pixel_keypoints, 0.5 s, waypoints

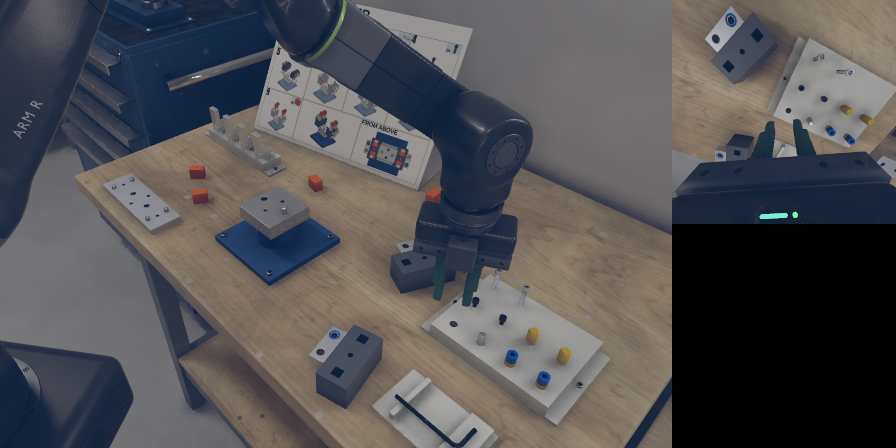R 151 87 684, 0 78 63, 96 18 -23, 26. Base. Camera 1386, -1 -78 -63

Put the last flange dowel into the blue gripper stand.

R666541486630640488666652487
